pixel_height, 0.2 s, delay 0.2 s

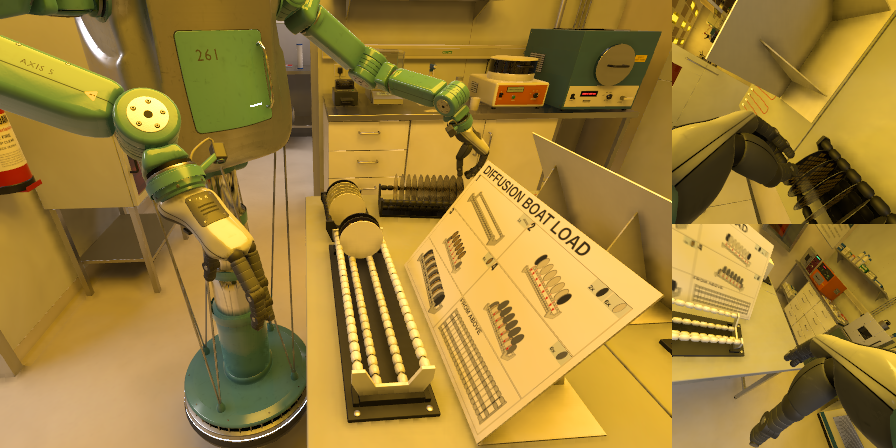R -127 305 355, 0 100 0, 75 0 -66, 96, tips 15 -12 123, 21 106 124, 4 106 125. L 374 382 971, -13 98 17, -99 -14 3, 7, tips 14 -35 124, 21 -57 125, 4 -57 125. Base. Camera 517, 0 50 87, 100 -1 0

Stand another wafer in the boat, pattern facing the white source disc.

R234292212 L462179113500500500501t500500500i500500500m500500500 B500500500
